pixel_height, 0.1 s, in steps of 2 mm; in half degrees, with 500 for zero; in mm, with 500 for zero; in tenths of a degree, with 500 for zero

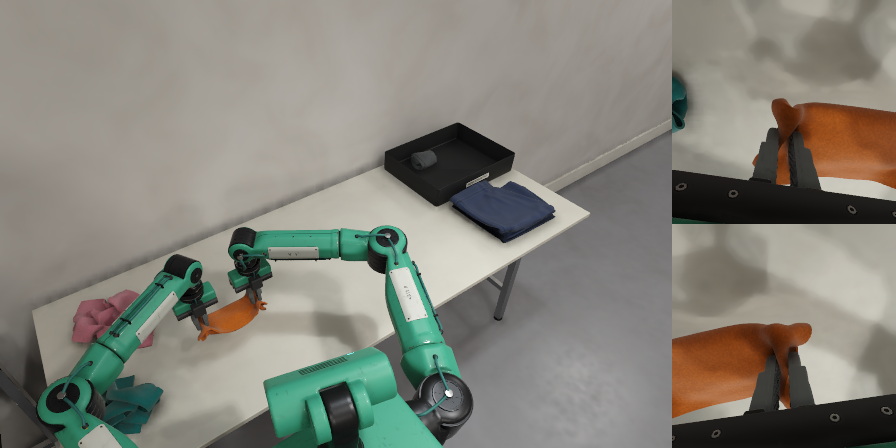R -266 1039 892, 0 100 -1, 84 0 55, 10. L -402 1038 802, 0 100 0, 83 0 56, 12. Base. Camera 2039, -2 65 76, 100 3 0

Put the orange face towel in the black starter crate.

R249286509501500500495 L195311510500500501495
